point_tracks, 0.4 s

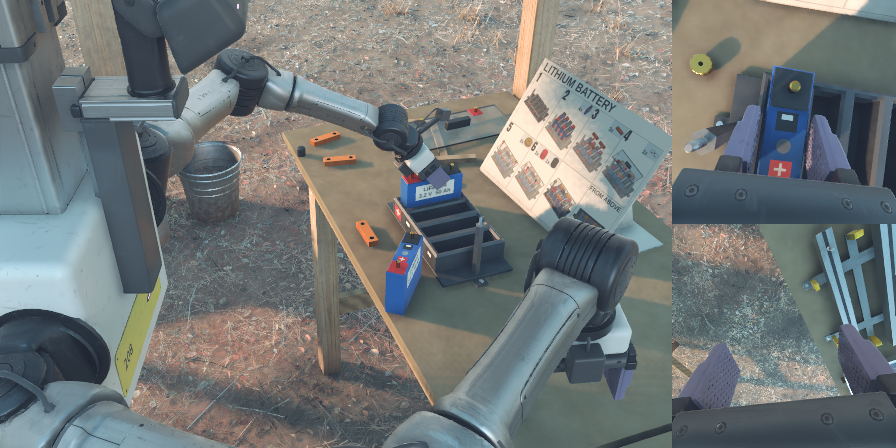R 247 171 821, 8 78 63, 100 -9 -2, 94. L 216 -108 1658, 60 51 61, 32 55 -77, 44. Base. Camera 1843, -3 -81 -58
0: (578.3, 303.0, 0.746)
1: (511.8, 386.3, 0.822)
2: (617.8, 377.7, 0.820)
10: (403.8, 141.6, 1.585)
11: (440.4, 180.8, 1.634)
12: (428.1, 166.3, 1.683)
base: (0.000, 0.000, 0.000)

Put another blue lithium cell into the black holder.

0: (578.4, 302.9, 0.746)
1: (511.9, 386.2, 0.822)
2: (617.9, 377.6, 0.820)
10: (403.7, 139.5, 1.582)
11: (441.0, 179.8, 1.628)
12: (427.3, 163.6, 1.682)
